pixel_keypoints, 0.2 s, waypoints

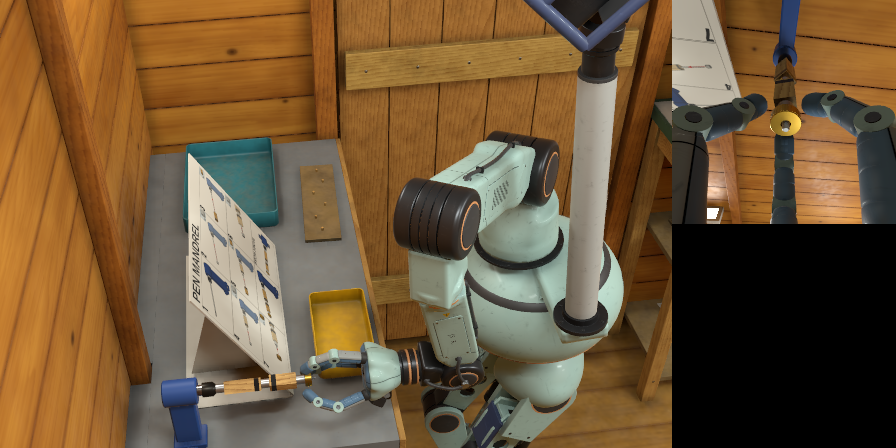R -44 254 1423, -99 10 -7, 9 26 -96, 32, tips 0 -24 147, 22 12 146, -20 12 146. Base. Camera 1219, -3 -78 -63

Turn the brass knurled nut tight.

R544715500471706497475748503t500499500i500501500m499500500 B500500500
